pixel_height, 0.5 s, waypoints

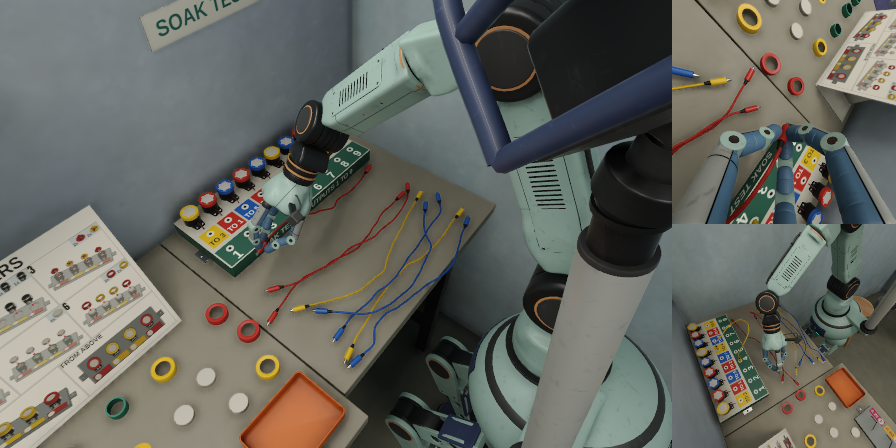R -154 659 519, -48 81 -35, -84 -31 45, 5, tips 0 -11 146, 8 6 145, -7 6 146. Base. Camera 781, -2 76 65, 100 3 0

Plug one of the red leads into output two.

R248199207525502467510t500521487i477485482m523484482 B500500500
